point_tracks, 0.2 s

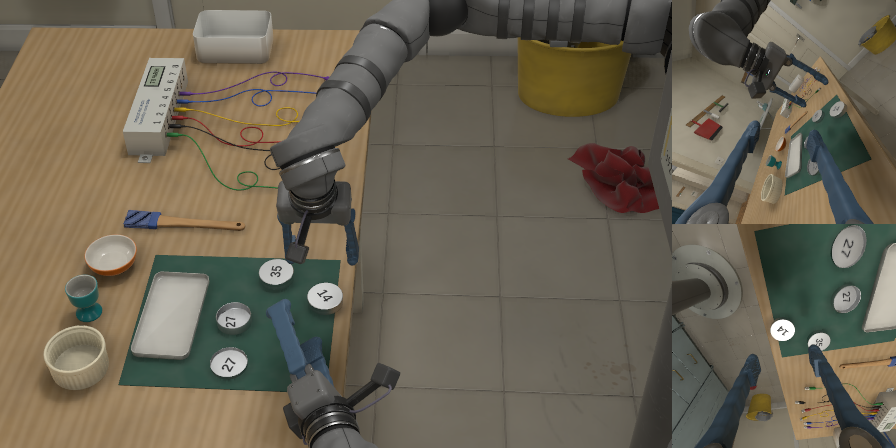R -21 41 1572, 6 51 86, -100 -2 8, 76. L -53 143 1389, -27 -60 75, 44 61 65, 74. Camera 1238, -4 -72 -69
0: (314.5, 208.5, 1.469)
1: (352.8, 251.0, 1.568)
2: (288.9, 249.4, 1.576)
10: (318.5, 397.1, 1.299)
11: (311.2, 350.1, 1.420)
12: (278.0, 311.1, 1.359)

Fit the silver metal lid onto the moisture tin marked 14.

0: (314.0, 206.6, 1.465)
1: (352.5, 249.1, 1.564)
2: (288.5, 247.7, 1.573)
10: (318.6, 397.1, 1.299)
11: (311.2, 350.1, 1.420)
12: (278.0, 311.2, 1.359)
